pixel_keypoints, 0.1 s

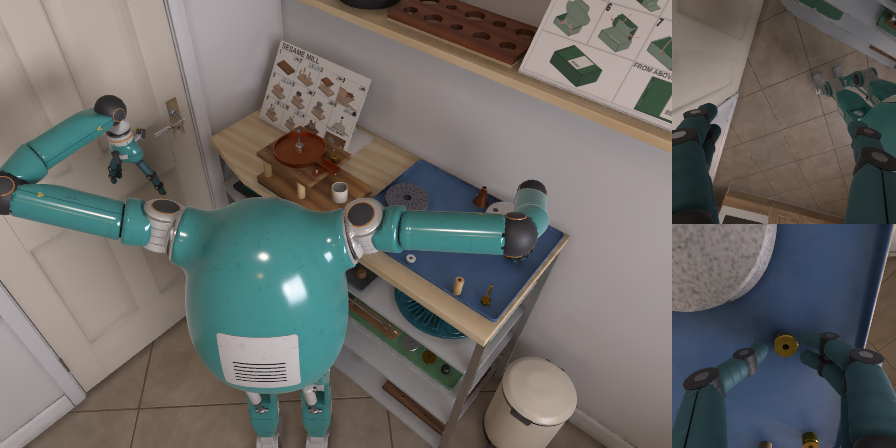R 507 81 1532, 0 69 73, 75 48 -46, 31, tips 0 -25 145, 12 24 146, -12 24 146. L -538 -111 1426, 1 69 73, 93 26 -26, 126, tips 0 75 145, 12 -74 147, -12 -74 147. Base. Camera 1198, 0 -69 -73

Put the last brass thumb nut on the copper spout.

R681500503662534504680550502t500500500i500500500m500499500 L290385500
